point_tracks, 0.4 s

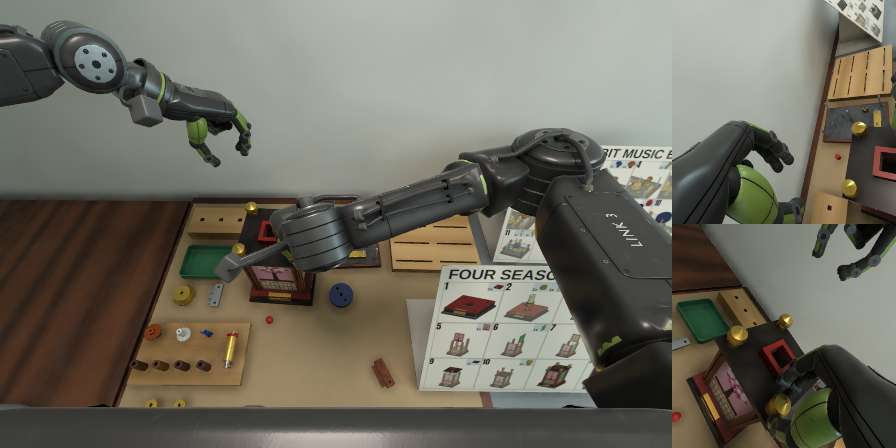R -80 52 530, -1 57 82, -42 -75 51, 18, tips 15 30 124, 24 63 125, 7 62 125, -10 42 56, -22 41 51. L -195 -128 524, 1 56 83, -77 54 -35, 37, tips 15 -21 124, 24 -73 126, 6 -72 125, -10 -41 66, -21 -39 60. Base. Head 0 55. Camera 680, 0 -57 -82
0: (282.4, 212.2, 0.431)
1: (295.1, 260.0, 0.520)
2: (288.0, 243.5, 0.539)
3: (0.015, 0.030, 0.124)
4: (0.024, 0.063, 0.125)
5: (0.007, 0.062, 0.125)
6: (-0.010, 0.042, 0.056)
7: (-0.022, 0.041, 0.051)
10: (200.8, 89.8, 0.425)
11: (212.8, 159.5, 0.514)
12: (240.9, 145.4, 0.534)
13: (0.015, -0.021, 0.124)
14: (0.024, -0.073, 0.126)
15: (0.006, -0.072, 0.125)
16: (-0.010, -0.041, 0.066)
17: (-0.021, -0.039, 0.060)
base: (0.000, 0.000, 0.000)
head: (0.001, 0.961)

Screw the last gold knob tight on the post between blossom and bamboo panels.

0: (280.9, 212.5, 0.431)
1: (289.1, 257.1, 0.523)
2: (292.5, 245.8, 0.537)
3: (0.016, 0.031, 0.124)
4: (0.024, 0.062, 0.125)
5: (0.007, 0.061, 0.125)
6: (-0.011, 0.043, 0.056)
7: (-0.021, 0.041, 0.052)
10: (200.5, 89.9, 0.425)
11: (212.6, 159.5, 0.514)
12: (240.7, 145.4, 0.534)
16: (-0.010, -0.041, 0.065)
head: (-0.002, 0.958)
